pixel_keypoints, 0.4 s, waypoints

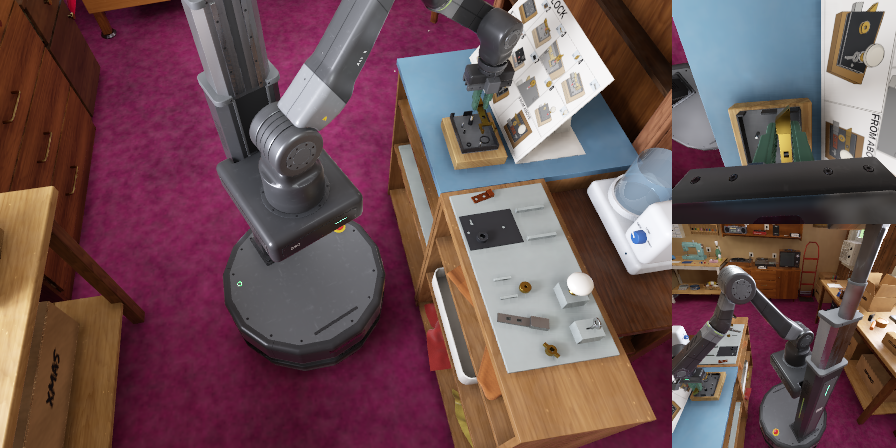R 381 -317 1304, 4 53 85, 99 -13 4, 17. Base. Camera 1044, -4 -53 -85

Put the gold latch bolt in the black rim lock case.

R650277517637330516644329515
